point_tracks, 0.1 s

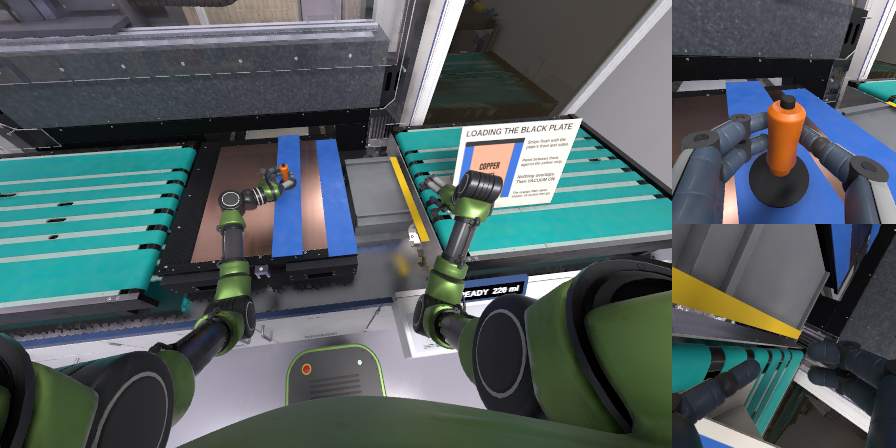R 318 -113 781, -33 -32 89, -57 -69 -46, 39, tips 0 -29 130, 12 27 131, -12 27 131. L -196 -195 850, 29 -68 67, 95 25 -17, 22, tips 0 20 145, 12 -19 146, -12 -19 146. Base. Camera 842, 0 -56 -83
0: (453.6, 198.3, 0.674)
1: (429.3, 196.9, 0.794)
2: (422.8, 184.2, 0.767)
3: (0.000, -0.029, 0.130)
4: (0.012, 0.027, 0.131)
5: (-0.012, 0.027, 0.131)
10: (267.8, 189.9, 0.769)
11: (288.6, 172.7, 0.846)
12: (278.4, 170.4, 0.853)
13: (0.000, 0.020, 0.145)
14: (0.012, -0.019, 0.146)
15: (-0.012, -0.019, 0.146)
base: (0.000, 0.000, 0.000)

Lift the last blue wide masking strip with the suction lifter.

0: (445.3, 185.4, 0.687)
1: (424.3, 193.9, 0.809)
2: (412.8, 184.7, 0.791)
4: (0.012, 0.028, 0.131)
5: (-0.012, 0.028, 0.131)
10: (247.2, 193.0, 0.762)
11: (268.2, 174.9, 0.840)
12: (261.7, 173.4, 0.844)
13: (0.000, -0.009, 0.131)
14: (0.012, 0.005, 0.136)
15: (-0.012, 0.005, 0.136)
